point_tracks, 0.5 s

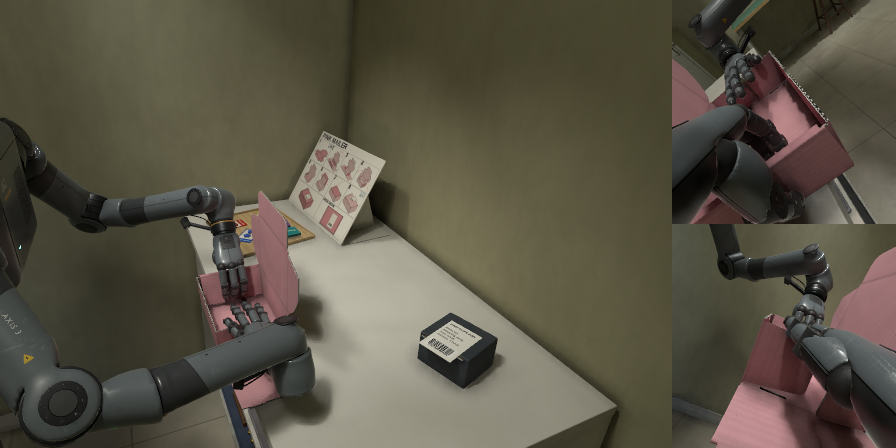R -199 279 991, -45 55 71, -23 -83 50, 27, tips 57 104 74, 33 143 97, 6 152 101, -22 145 96. L -278 162 1170, -1 92 39, -42 -35 83, 36, tips 17 -23 123, 26 -75 125, 6 -75 124, -15 -79 121. Base. Camera 681, 3 -91 -42
0: (261.2, 330.9, 0.906)
1: (244.2, 363.2, 0.979)
2: (241.3, 341.7, 1.002)
3: (0.057, 0.104, 0.074)
4: (0.033, 0.143, 0.097)
5: (0.006, 0.152, 0.101)
6: (-0.022, 0.145, 0.096)
10: (221.8, 244.1, 1.124)
11: (223.2, 281.7, 1.194)
12: (228.1, 292.0, 1.147)
13: (0.017, -0.023, 0.123)
14: (0.026, -0.075, 0.125)
15: (0.006, -0.075, 0.124)
16: (-0.015, -0.079, 0.121)
base: (0.000, 0.000, 0.000)

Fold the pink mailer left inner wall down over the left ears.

0: (261.8, 333.2, 0.909)
1: (244.1, 365.7, 0.980)
2: (241.4, 343.9, 1.005)
3: (0.059, 0.103, 0.075)
4: (0.033, 0.143, 0.096)
5: (0.006, 0.153, 0.101)
6: (-0.022, 0.143, 0.098)
10: (222.5, 246.2, 1.126)
11: (224.3, 284.0, 1.191)
12: (226.9, 290.2, 1.167)
13: (0.018, -0.032, 0.121)
14: (0.026, -0.067, 0.123)
15: (0.006, -0.070, 0.123)
16: (-0.015, -0.076, 0.121)
